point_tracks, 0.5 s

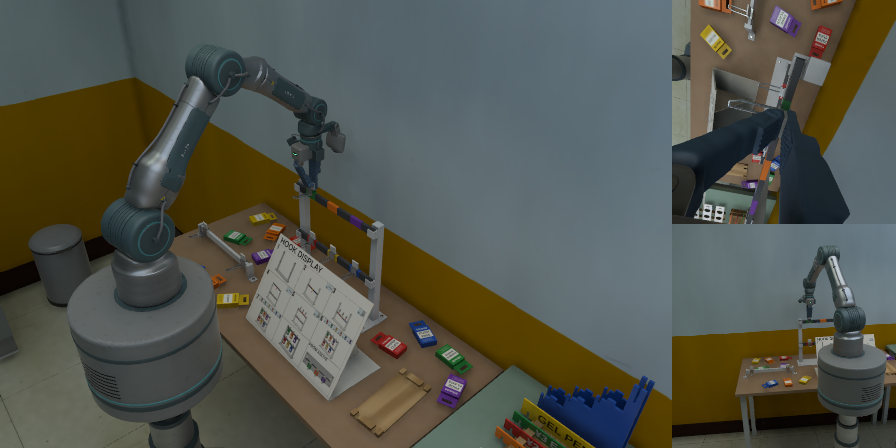R -74 -123 1767, 0 83 56, 76 -36 54, 3. Base. Camera 1240, 1 -84 -55
0: (310.2, 148.6, 1.700)
1: (308.1, 184.7, 1.761)
2: (313.9, 182.3, 1.773)
base: (0.000, 0.000, 0.000)

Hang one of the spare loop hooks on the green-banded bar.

0: (310.2, 151.9, 1.706)
1: (308.4, 187.7, 1.767)
2: (313.6, 185.5, 1.778)
